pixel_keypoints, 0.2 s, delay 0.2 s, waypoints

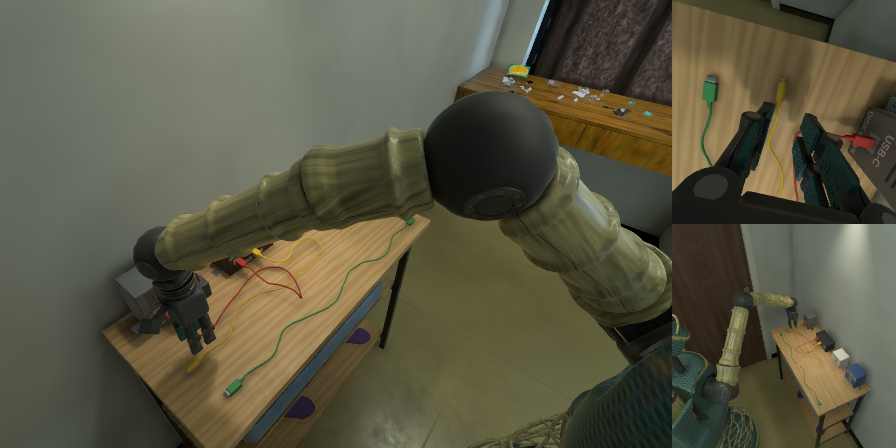R -282 222 702, -5 76 65, -76 -45 47, 33. Base. Camera 1511, 5 -76 -65

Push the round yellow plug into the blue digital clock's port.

R341623490365687494347666489 B500500500
